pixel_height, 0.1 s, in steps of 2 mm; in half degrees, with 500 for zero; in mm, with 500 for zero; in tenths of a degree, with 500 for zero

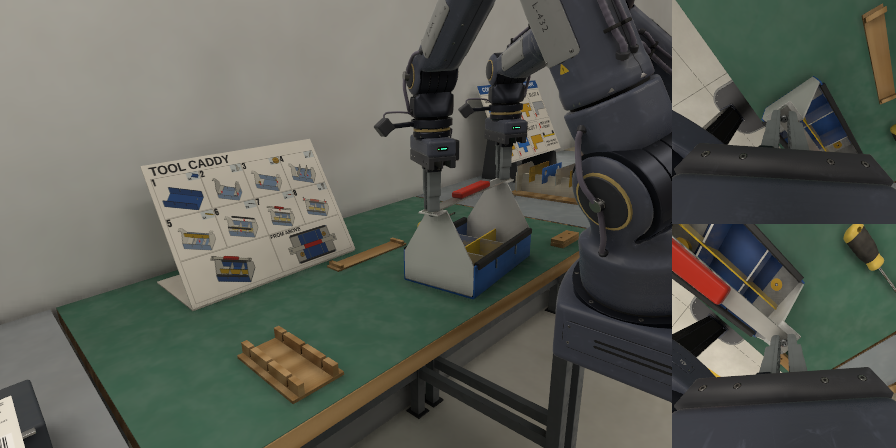R 362 225 1023, 0 100 0, -8 0 100, 10. L 159 225 806, 0 100 0, -12 0 99, 10. Base. Camera 1253, -2 30 95, 100 6 0

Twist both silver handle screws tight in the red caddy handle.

R502172514500500500490 L431202514500501500491 B500500500
